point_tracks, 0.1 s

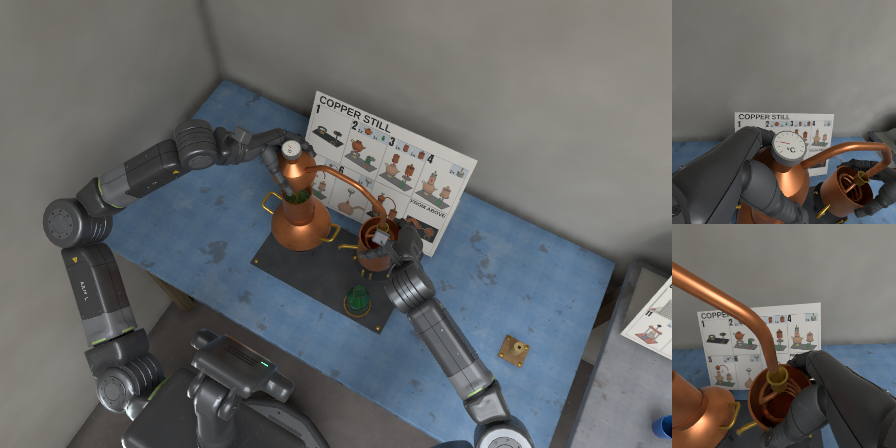R 96 33 1151, -51 -3 86, 68 -62 39, 86, tips 15 -5 125, 21 96 125, 3 96 125, -13 94 122, -28 91 109. L -75 -110 1083, 63 60 49, -39 80 -46, 83, tips 15 4 125, 21 -94 125, 4 -93 126, -12 -90 121, -27 -89 109. Base. Camera 1294, 0 -43 -90
0: (414.9, 241.5, 1.048)
1: (363.1, 253.9, 1.130)
2: (395.0, 223.0, 1.171)
3: (0.015, -0.005, 0.125)
4: (0.021, 0.096, 0.125)
5: (0.003, 0.096, 0.125)
6: (-0.013, 0.094, 0.122)
7: (-0.028, 0.091, 0.109)
10: (256.6, 128.8, 1.024)
11: (287.3, 188.4, 1.060)
12: (308.8, 150.6, 1.106)
13: (0.015, 0.004, 0.125)
14: (0.021, -0.094, 0.125)
15: (0.004, -0.093, 0.126)
16: (-0.012, -0.090, 0.121)
17: (-0.027, -0.089, 0.109)
base: (0.000, 0.000, 0.000)

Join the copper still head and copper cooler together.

0: (418.6, 236.4, 1.052)
1: (368.7, 254.0, 1.130)
2: (389.9, 223.0, 1.169)
3: (0.015, 0.034, 0.126)
4: (0.020, 0.070, 0.125)
5: (0.004, 0.078, 0.124)
6: (-0.012, 0.086, 0.122)
10: (256.3, 128.7, 1.023)
11: (288.6, 185.4, 1.062)
12: (307.0, 153.1, 1.102)
13: (0.017, -0.036, 0.125)
14: (0.019, -0.067, 0.124)
15: (0.007, -0.078, 0.124)
16: (-0.013, -0.086, 0.122)
